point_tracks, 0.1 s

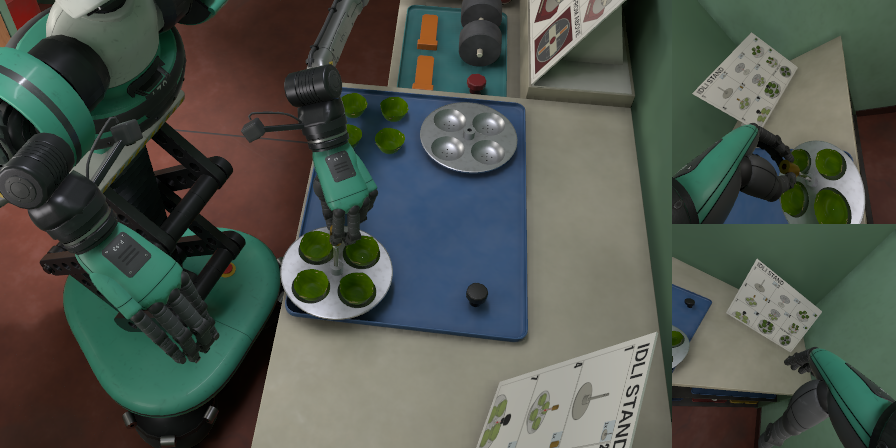R -192 100 877, 1 61 79, 85 42 -33, 96, tips 15 -12 123, 21 106 124, 4 106 125, -13 107 122, -28 104 102. L 1 9 1164, 0 64 77, -45 -69 57, 12, tips 16 -33 124, 24 -59 126, 6 -60 125, -10 -42 58, -21 -41 53. Base. Camera 1073, -1 -61 -79
0: (144.6, 249.5, 0.781)
1: (127.4, 288.0, 0.896)
2: (206.7, 334.6, 0.858)
3: (0.015, -0.012, 0.123)
4: (0.021, 0.106, 0.124)
5: (0.004, 0.106, 0.125)
6: (-0.013, 0.107, 0.122)
7: (-0.028, 0.104, 0.102)
10: (335.8, 174.2, 1.071)
11: (330.8, 221.9, 1.173)
12: (340.2, 236.5, 1.154)
13: (0.016, -0.033, 0.124)
14: (0.024, -0.059, 0.126)
15: (0.006, -0.060, 0.125)
16: (-0.010, -0.042, 0.058)
17: (-0.021, -0.041, 0.053)
base: (0.000, 0.000, 0.000)

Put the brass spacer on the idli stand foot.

0: (144.7, 249.4, 0.781)
1: (127.4, 287.9, 0.896)
2: (206.8, 334.5, 0.858)
10: (335.8, 176.3, 1.075)
11: (332.5, 226.2, 1.173)
12: (338.4, 235.4, 1.162)
13: (0.017, -0.042, 0.122)
14: (0.022, -0.053, 0.124)
15: (0.006, -0.057, 0.124)
